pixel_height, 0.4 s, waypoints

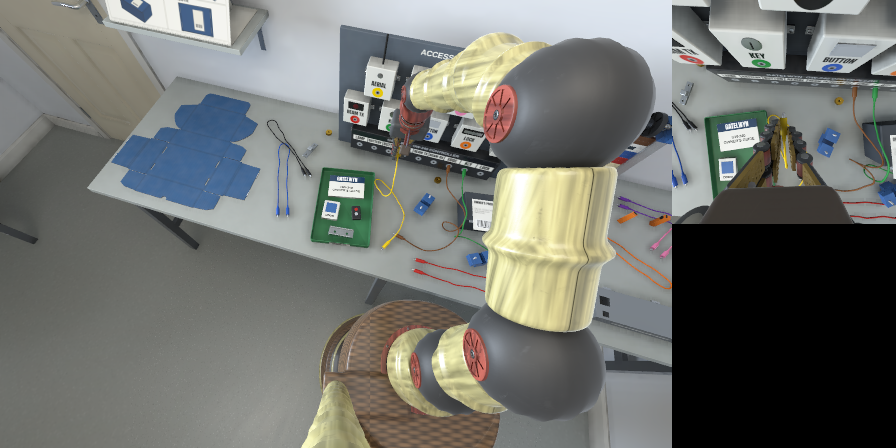R 196 705 579, 4 97 23, 98 0 -20, 10. Base. Camera 914, 0 90 43, 100 0 0

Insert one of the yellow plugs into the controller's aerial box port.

R401161119498511500490
